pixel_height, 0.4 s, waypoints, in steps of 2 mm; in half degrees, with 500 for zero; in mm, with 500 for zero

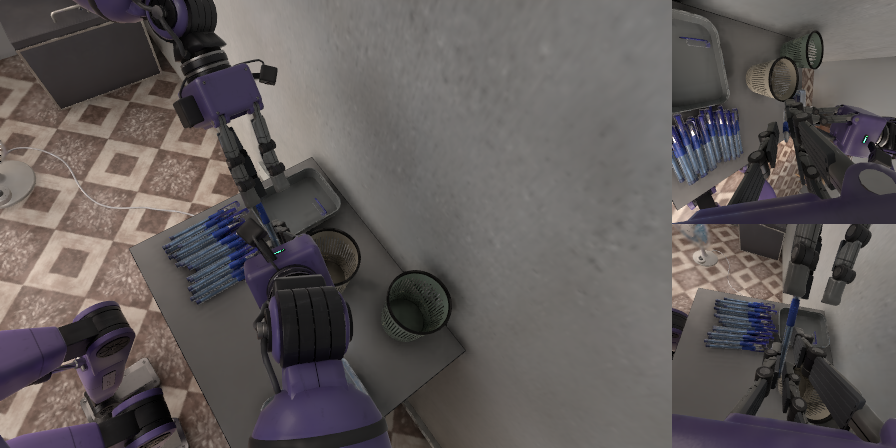R -42 561 252, -19 73 65, 90 -14 42, 9. L -73 512 331, 40 67 -63, 53 -73 -43, 17. Camera 1347, 7 88 47, 100 -8 0

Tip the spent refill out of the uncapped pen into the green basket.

R277246393500500500491 L259187421541569436500
